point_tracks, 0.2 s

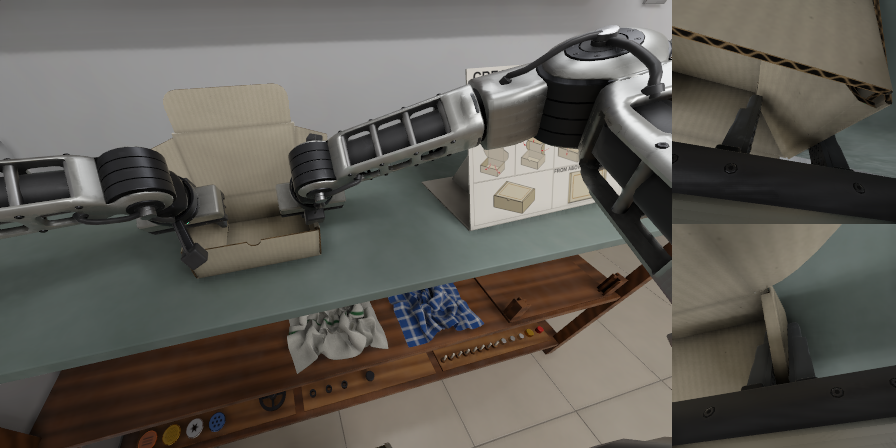R -57 -27 540, -14 21 97, 97 -17 18, 9. L -242 0 486, -12 23 97, -96 21 -17, 43. Base. Camera 366, 0 -75 -67
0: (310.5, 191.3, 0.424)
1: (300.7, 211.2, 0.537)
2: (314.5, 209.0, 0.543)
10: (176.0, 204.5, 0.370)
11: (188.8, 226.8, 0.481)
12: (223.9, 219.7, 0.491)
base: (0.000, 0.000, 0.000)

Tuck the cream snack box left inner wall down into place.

0: (310.0, 192.7, 0.424)
1: (300.5, 211.5, 0.538)
2: (313.1, 209.4, 0.543)
10: (180.6, 211.8, 0.381)
11: (192.2, 231.2, 0.491)
12: (221.4, 226.2, 0.502)
